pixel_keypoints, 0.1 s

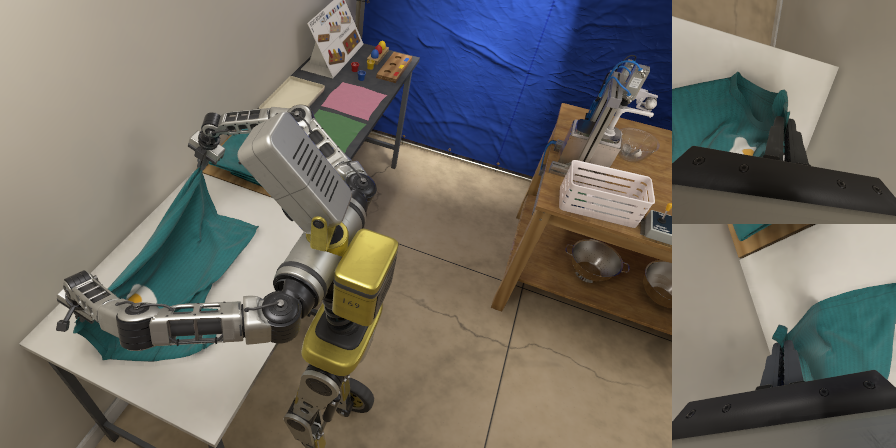R -464 -203 1723, -37 52 77, 83 56 3, 4. L -716 260 1401, -38 51 77, -83 -56 -3, 4. Base. Camera 1385, 4 -68 -73

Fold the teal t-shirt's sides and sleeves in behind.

R371384509363414509367418509 L246615510244635509248640509
